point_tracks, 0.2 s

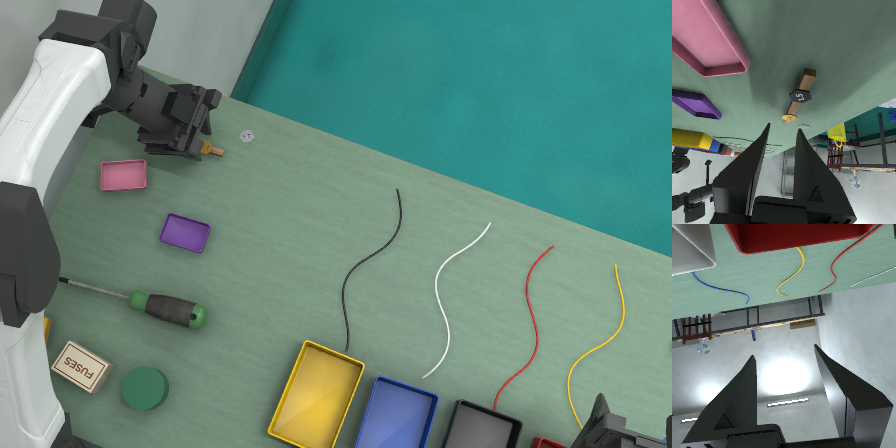R 325 208 825, 29 -76 58, -95 -28 10, 75. L -182 -106 999, 61 36 71, 31 -93 20, 35. Camera 975, 0 -24 -97
0: (625.8, 523.3, 0.756)
1: (676.8, 427.6, 0.821)
2: (590.1, 400.6, 0.830)
10: (123.6, 99.3, 0.914)
11: (204.2, 123.7, 1.005)
12: (189.5, 161.6, 0.994)

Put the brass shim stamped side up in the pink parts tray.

10: (128.8, 100.4, 0.927)
11: (207.6, 126.2, 1.017)
12: (193.0, 163.3, 1.005)
